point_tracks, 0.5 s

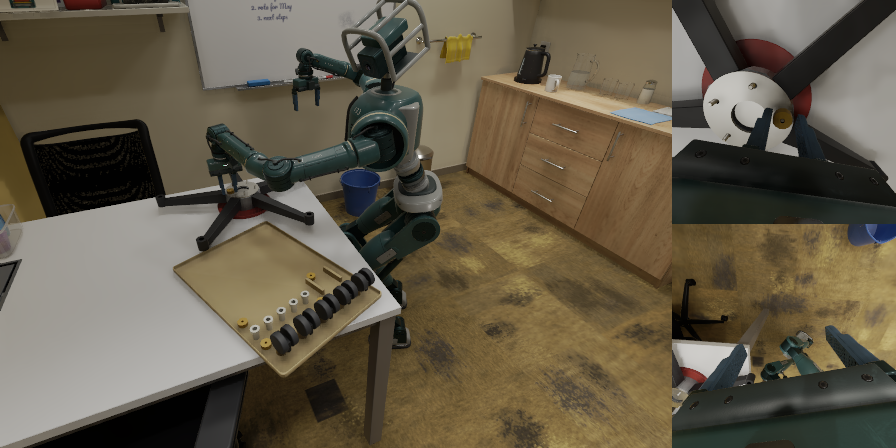R -133 -543 1704, 0 83 56, 76 -37 54, 110. L -387 -125 1349, 1 83 56, -91 24 -34, 33. Base. Camera 733, -1 -83 -56
0: (304.7, 77.1, 1.637)
1: (294.3, 107.3, 1.669)
2: (317.0, 101.8, 1.740)
10: (222.4, 158.0, 1.282)
11: (221.1, 190.2, 1.341)
12: (235.7, 187.1, 1.358)
base: (0.000, 0.000, 0.000)

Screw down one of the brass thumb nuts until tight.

0: (304.7, 77.1, 1.637)
1: (294.3, 107.4, 1.669)
2: (317.0, 101.9, 1.740)
10: (222.3, 157.7, 1.282)
11: (224.9, 188.0, 1.352)
12: (231.6, 188.7, 1.347)
